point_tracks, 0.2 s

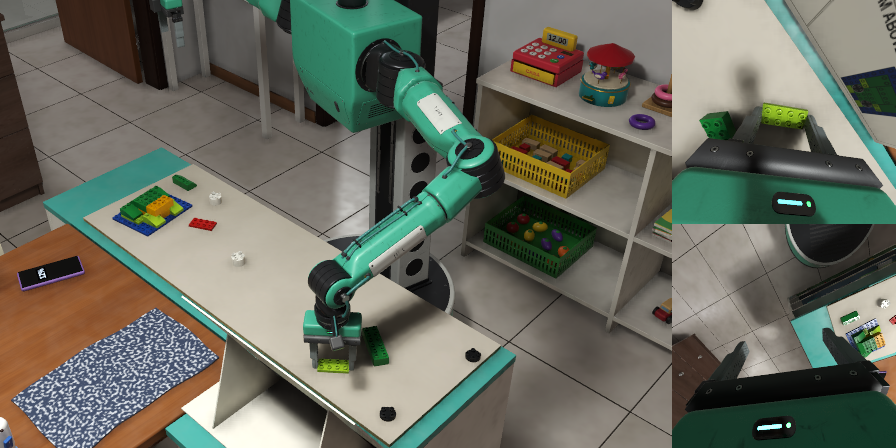R -450 -519 2236, 2 80 60, 51 50 -70, 110. L -5 279 1648, 1 80 60, -100 -4 8, 63. Base. Camera 1224, -1 -81 -59
0: (164.9, -8.8, 2.165)
1: (162.7, 25.8, 2.282)
2: (180.1, 42.0, 2.191)
10: (331.6, 317.6, 1.577)
11: (312.2, 360.1, 1.651)
12: (353.1, 362.2, 1.645)
base: (0.000, 0.000, 0.000)

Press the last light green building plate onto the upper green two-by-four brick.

10: (331.4, 315.5, 1.574)
11: (314.5, 358.3, 1.648)
12: (350.5, 360.2, 1.642)
